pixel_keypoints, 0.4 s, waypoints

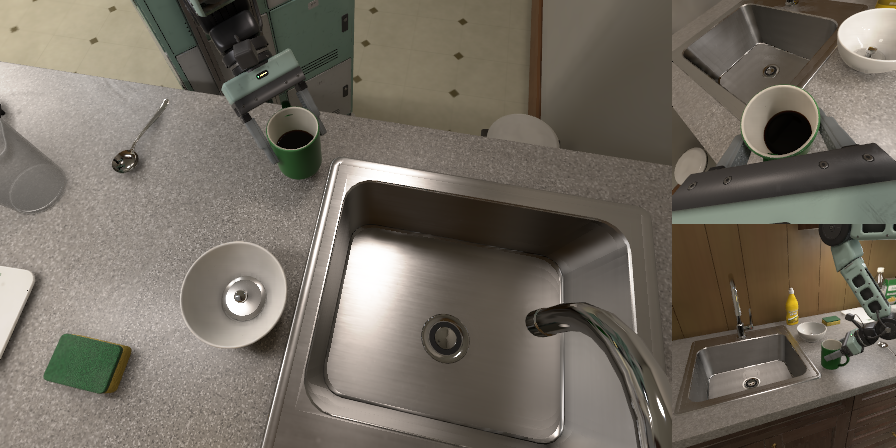R -63 -129 587, 46 81 35, -82 55 -19, 78. Camera 753, -3 -36 -93

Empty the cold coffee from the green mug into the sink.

R460304430529382443487437436
